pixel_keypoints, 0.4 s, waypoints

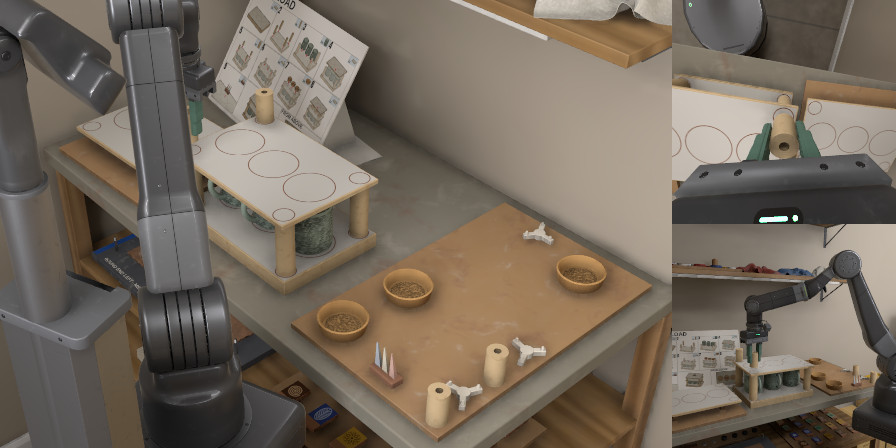R -268 -180 1853, -1 81 58, -83 -33 45, 33. Base. Camera 1142, 1 -81 -58

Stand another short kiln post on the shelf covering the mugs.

R347261500357353504349348496 B500500500
